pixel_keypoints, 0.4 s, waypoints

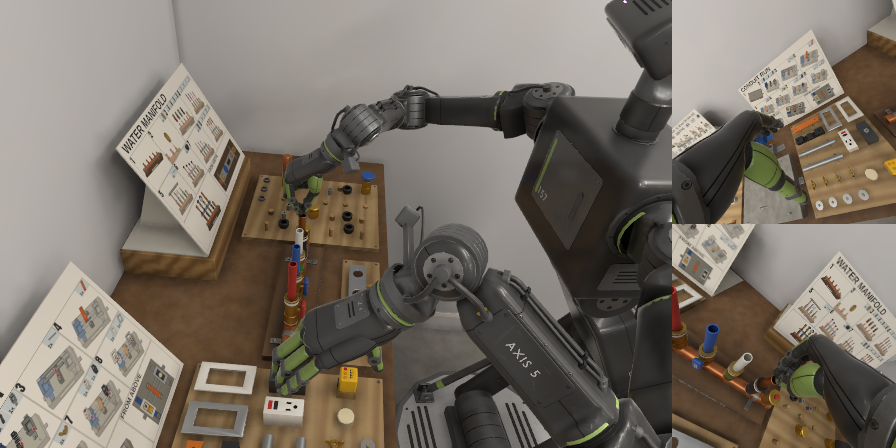R -71 -35 1040, -7 76 64, -100 -6 -5, 0, tips 15 45 124, 23 52 125, 6 50 125, -10 41 58, -21 41 53. L -6 176 609, -7 77 64, 99 0 11, 96, tips 15 12 123, 21 -106 124, 4 -106 125, -13 -107 122, -28 -104 102. Base. Camera 1635, 8 -77 -64

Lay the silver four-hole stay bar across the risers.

R468400497471472497462471497t501515493i498493497m500492496r499501498l500501498 L503613499542708499449711499 B500500500
